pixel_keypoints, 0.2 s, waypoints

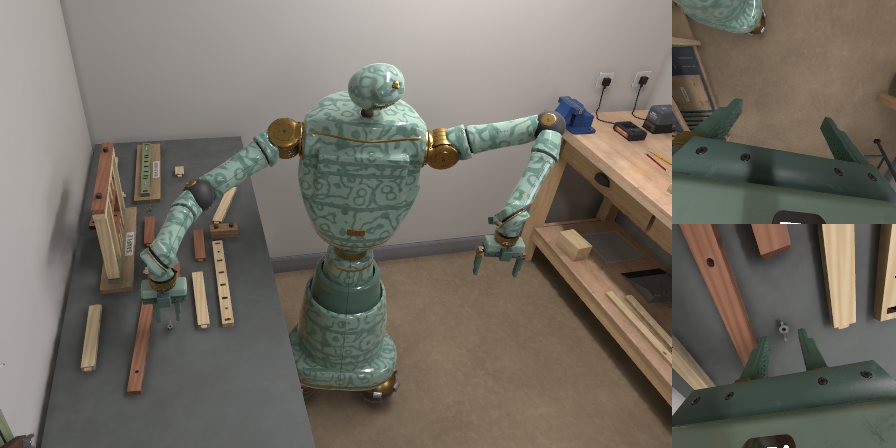R -454 250 1507, -7 80 60, 98 -6 20, 39. L 486 144 1693, -7 80 59, 100 6 3, 110. Base. Camera 2021, 7 -80 -60

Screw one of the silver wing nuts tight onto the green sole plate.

R329597509323645509345642509 L667523500 B500500500
